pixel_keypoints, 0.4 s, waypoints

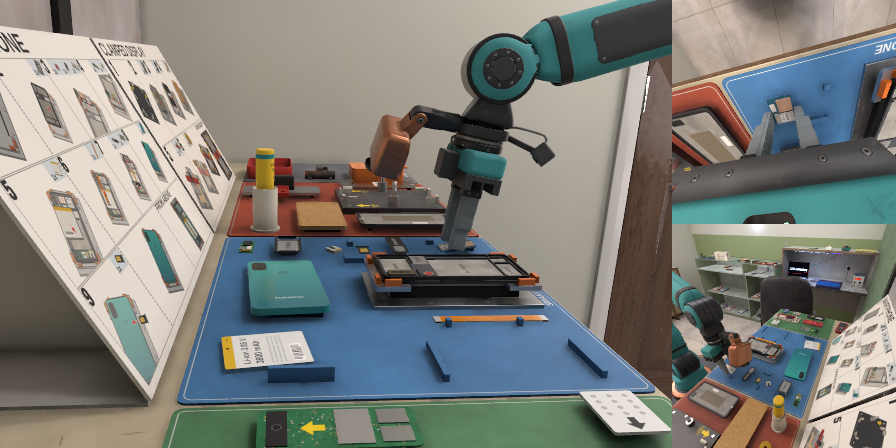R 160 17 795, -20 95 23, 9 25 -96, 29. Camera 240, 3 -96 -26

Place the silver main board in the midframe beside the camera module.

R641332472614461473621472477
